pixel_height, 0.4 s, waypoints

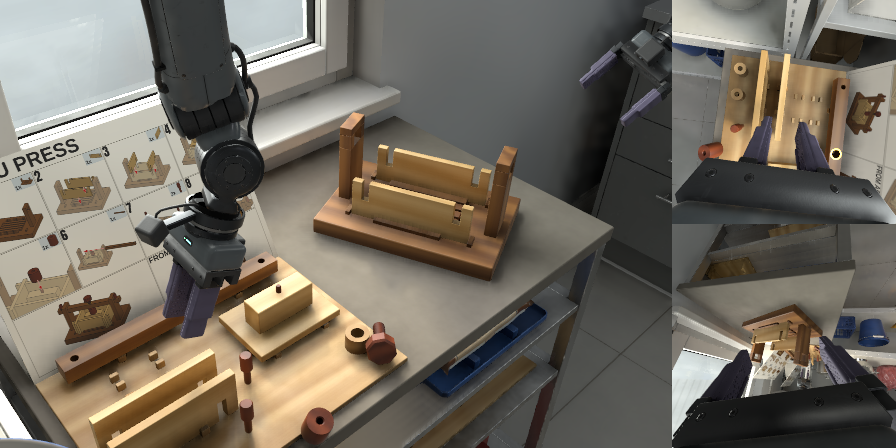R 490 557 1122, -71 66 -22, 52 29 -80, 94. L -175 603 611, -30 92 -25, -63 1 78, 34. Base. Camera 756, 1 60 80, 100 -2 0

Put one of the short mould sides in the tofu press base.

R606098199 L170348120500495503500 B500500500
